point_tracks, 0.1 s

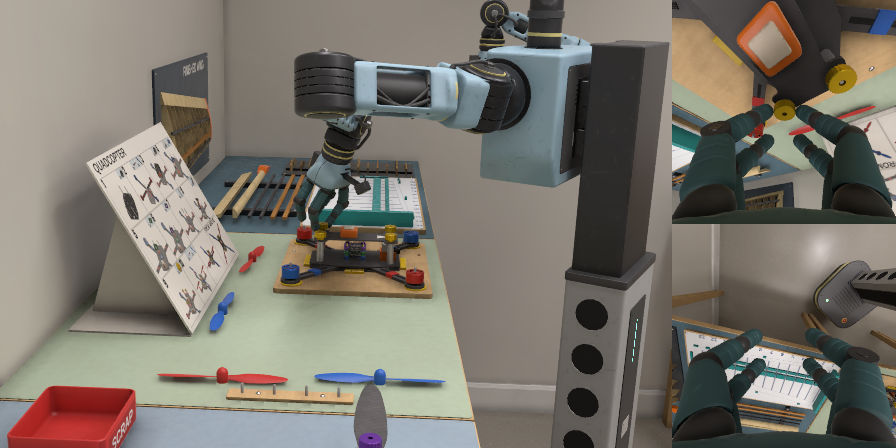R 368 -284 2098, -2 97 26, 21 26 -94, 42, tips 19 -29 131, 19 29 131, -19 29 131, -19 -29 131. L -38 -12 1687, -29 84 46, -65 19 -74, 22, tips 18 19 131, 19 -19 131, -19 -19 131, -19 19 131. Base. Camera 509, 2 -97 -26
0: (490.2, 55.4, 2.067)
1: (482.1, 104.1, 2.127)
2: (491.7, 107.4, 2.069)
3: (0.019, -0.029, 0.131)
4: (0.019, 0.029, 0.131)
5: (-0.019, 0.029, 0.131)
6: (-0.019, -0.029, 0.131)
10: (332.8, 163.1, 1.631)
11: (308.1, 218.8, 1.671)
12: (322.4, 214.9, 1.702)
13: (0.018, 0.019, 0.131)
14: (0.019, -0.019, 0.131)
15: (-0.019, -0.019, 0.131)
16: (-0.019, 0.019, 0.131)
base: (0.000, 0.000, 0.000)

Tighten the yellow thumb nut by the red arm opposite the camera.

0: (490.2, 55.4, 2.067)
1: (482.0, 104.1, 2.127)
2: (491.7, 107.4, 2.069)
3: (0.019, -0.030, 0.131)
10: (331.2, 163.3, 1.628)
11: (309.1, 217.6, 1.678)
12: (323.5, 215.0, 1.700)
13: (0.018, 0.015, 0.131)
14: (0.019, -0.015, 0.131)
15: (-0.019, -0.015, 0.131)
16: (-0.019, 0.015, 0.131)
